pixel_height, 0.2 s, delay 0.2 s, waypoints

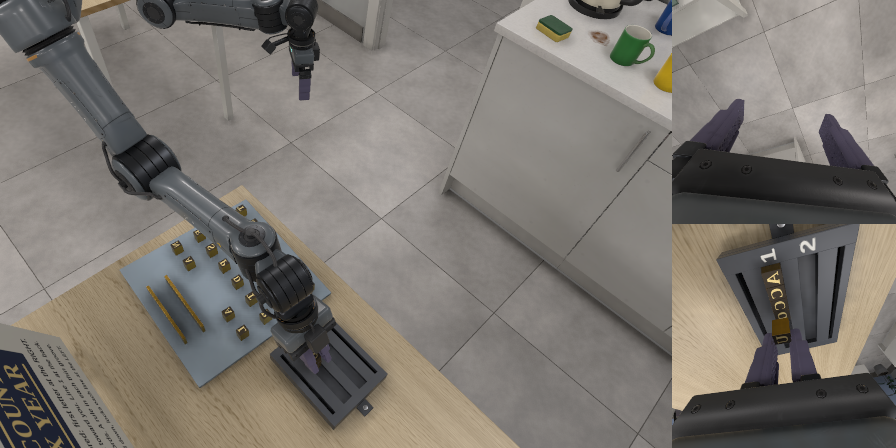R 29 849 324, 28 94 -20, 73 -7 68, 19. L -34 858 1102, 0 100 0, -23 0 97, 94. Base. Camera 932, 6 80 59, 100 -7 0

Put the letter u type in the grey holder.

R324366072500499499492 L300082075500500500500 B500500500
